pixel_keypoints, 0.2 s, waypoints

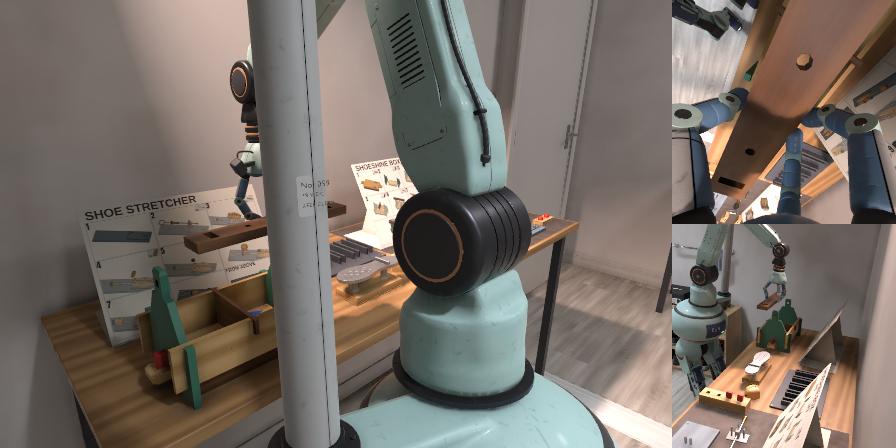R -127 -9 824, 5 96 27, -65 -18 74, 43, tips 0 -45 147, 14 19 142, -10 19 141. Base. Camera 510, -1 -95 -30

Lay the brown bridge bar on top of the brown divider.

R397407481410504486398498474t500533490i491482493m508478491 B500500500
